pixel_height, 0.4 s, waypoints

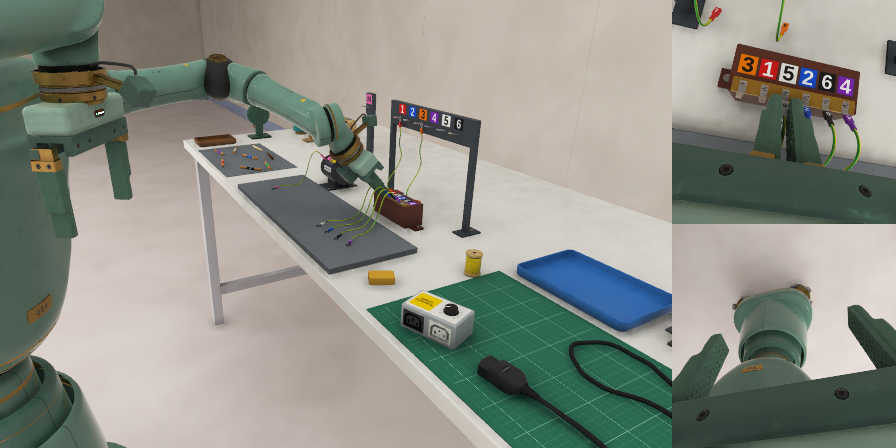R -276 201 537, 0 100 0, -10 0 -99, 110. L 100 358 1056, 57 76 31, 46 1 -89, 7. Base. Camera 416, 0 38 92, 100 0 0

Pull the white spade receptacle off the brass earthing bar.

R093205215500500500500 L380182075499500500494 B499500500
